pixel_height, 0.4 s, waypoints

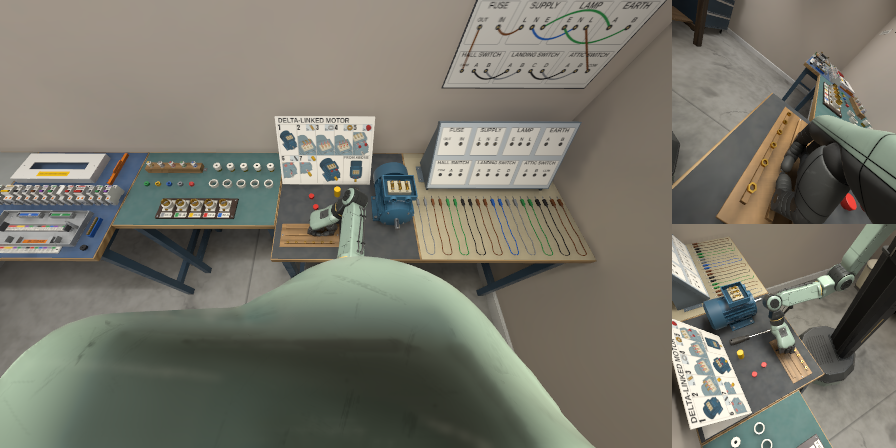R -58 902 445, 0 100 0, -100 0 1, 0, tips 22 43 129, 25 68 131, 8 52 82, -13 49 73. Base. Camera 914, 0 88 48, 100 0 0

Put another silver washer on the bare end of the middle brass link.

R325229045500506500500t501504498i501496498m500501499r500501498 B500500500
